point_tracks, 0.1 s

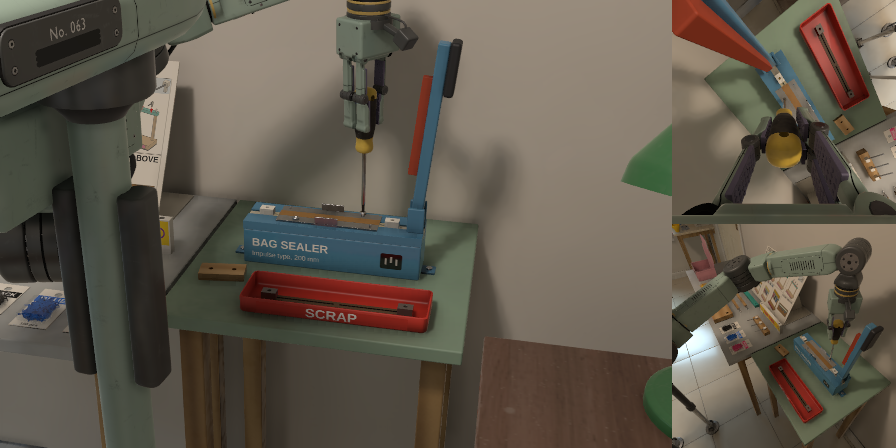R 47 -164 1328, 0 91 42, -71 29 -64, 30. Base. Camera 642, 3 -91 -41
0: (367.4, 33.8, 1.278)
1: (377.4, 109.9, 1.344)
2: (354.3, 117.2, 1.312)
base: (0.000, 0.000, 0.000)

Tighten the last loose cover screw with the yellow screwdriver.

0: (365.8, 35.9, 1.278)
1: (371.2, 115.0, 1.331)
2: (358.0, 116.2, 1.326)
